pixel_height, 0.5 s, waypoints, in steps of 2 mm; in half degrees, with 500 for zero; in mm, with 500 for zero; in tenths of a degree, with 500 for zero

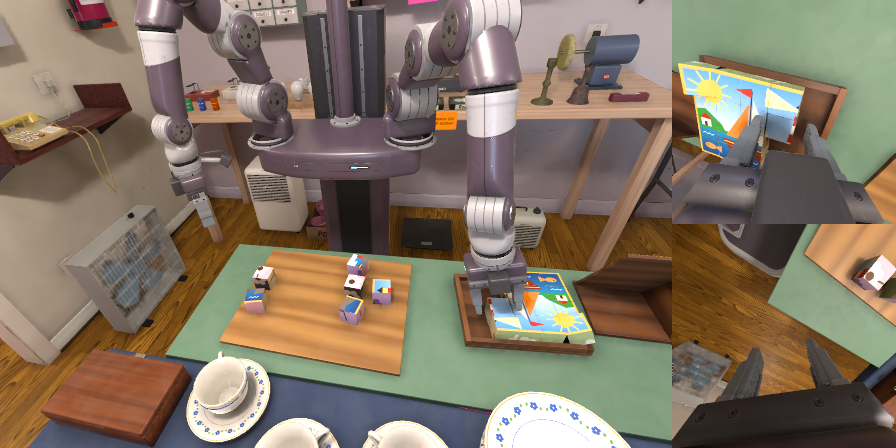R -370 456 696, 0 100 0, 48 0 -88, 60. L 267 543 437, 23 97 -3, -96 23 14, 60. Base. Camera 1357, -5 59 80, 100 9 0

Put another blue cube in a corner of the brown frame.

R205214451 L490292421501500501500 B500500500
